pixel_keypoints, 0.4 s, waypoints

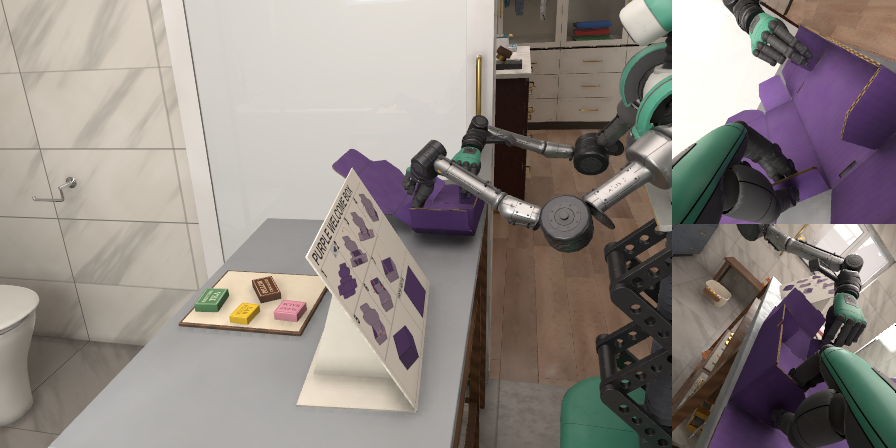R 365 -85 1763, -15 99 5, -33 0 -94, 0, tips 14 40 123, 22 51 125, 7 52 126, -10 43 56, -22 42 50. L 199 -42 1588, -26 77 58, -31 50 -81, 1, tips 15 -37 125, 24 -52 125, 7 -53 126, -10 -40 66, -21 -39 60. Base. Camera 645, -8 -92 -38

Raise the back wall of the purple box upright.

R636391501629455501629455501t505523490i497481490m497483489r500500500l500500500 L609424498584480501585476497t504470485i497513494m499514492r500500495l501500497 B500500500
